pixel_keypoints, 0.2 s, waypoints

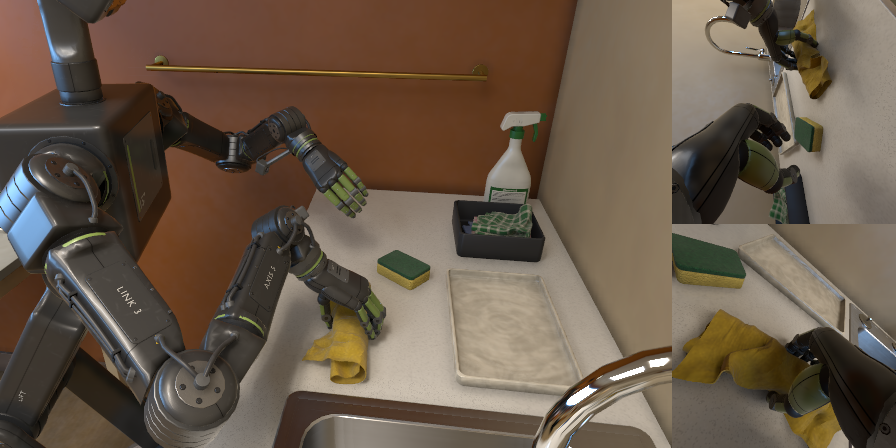R 20 173 880, 2 86 51, 100 2 -7, 53, tips 16 19 124, 21 84 126, 4 89 125, -13 90 121, -28 91 109. L 29 -37 1056, 65 65 39, -17 -37 91, 35, tips 15 -22 124, 21 -72 125, 4 -72 125, -13 -72 121, -28 -74 109. Base. Camera 1483, 0 -89 -46

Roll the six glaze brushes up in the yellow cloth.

R509563500494645500525647501t501510499i500491499m500491500r500490500l500490501 L475414500510465502516480497t500500500i500500500m500499499r500500501l500500500 B500500500
